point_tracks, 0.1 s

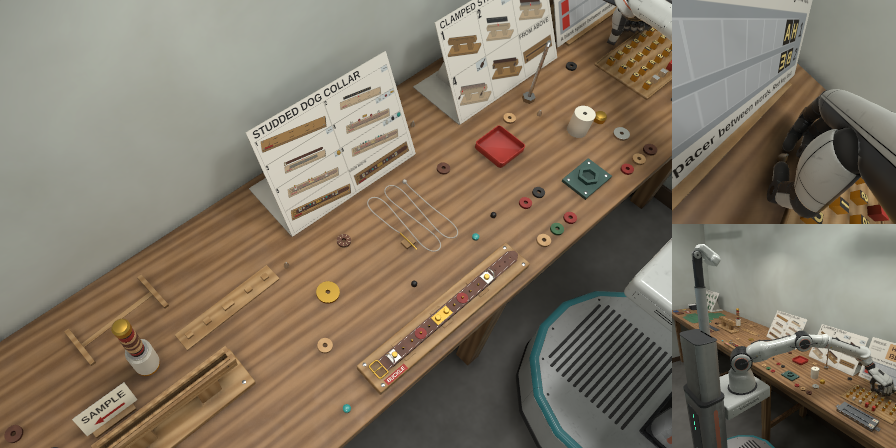R 884 -590 1985, 4 48 87, 64 -69 35, 9, tips 24 45 154, 25 88 157, 9 62 105, -14 58 94, -31 56 84. Base. Camera 1361, 0 -53 -85
0: (630.6, 5.1, 1.880)
1: (614.4, 37.8, 1.980)
2: (618.8, 32.4, 1.990)
3: (0.024, 0.045, 0.154)
4: (0.025, 0.088, 0.157)
5: (0.009, 0.062, 0.105)
6: (-0.014, 0.058, 0.094)
7: (-0.031, 0.056, 0.084)
base: (0.000, 0.000, 0.000)

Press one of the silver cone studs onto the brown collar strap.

0: (630.9, 4.3, 1.878)
1: (615.2, 36.5, 1.979)
2: (618.6, 32.3, 1.987)
3: (0.024, 0.049, 0.154)
4: (0.026, 0.083, 0.157)
7: (-0.030, 0.056, 0.084)
